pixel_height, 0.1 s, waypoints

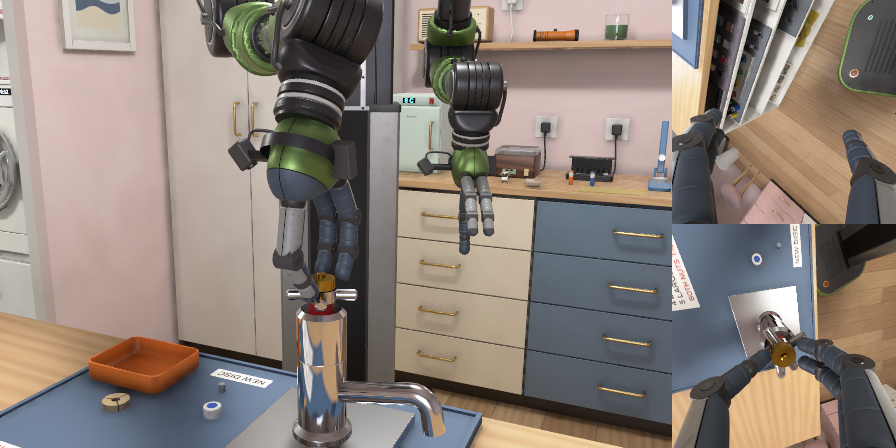R -15 188 602, 10 98 19, 45 -21 87, 29, tips 0 -24 146, 12 23 147, -12 23 147. L 214 253 1008, -2 90 -44, 3 44 90, 126, tips 0 75 145, 12 -74 147, -12 -74 147. Base. Camera 375, 0 22 97, 100 0 0

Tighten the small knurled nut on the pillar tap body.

R320273187499426500499t500501500i500499500m500499500 L471236121 B500500500
